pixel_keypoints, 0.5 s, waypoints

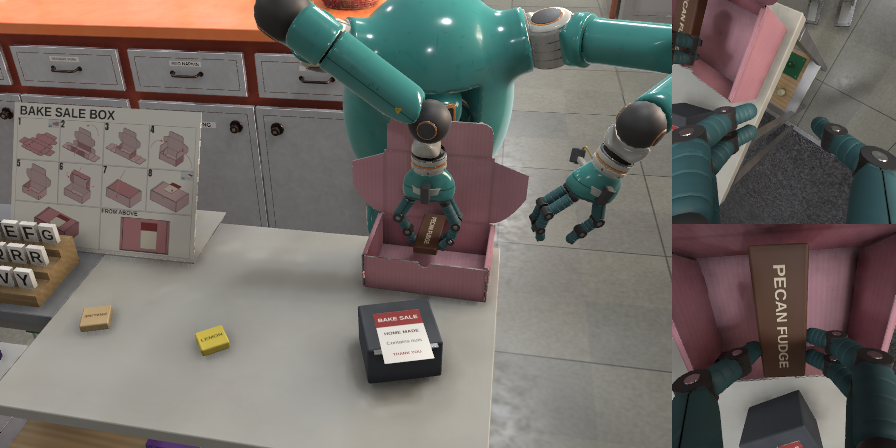R 169 25 1293, 6 83 56, 96 10 -26, 40, tips 0 -29 145, 12 27 146, -12 27 146. L 382 15 1219, -36 71 61, 92 18 34, 52, tips 0 35 146, 12 -33 147, -12 -34 146. Base. Camera 1600, -5 -83 -55

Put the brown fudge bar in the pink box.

R590477525578554522602558525t500506499i500496499m500497500 L758434500736516501700505499i500500500m500500500 B500500500
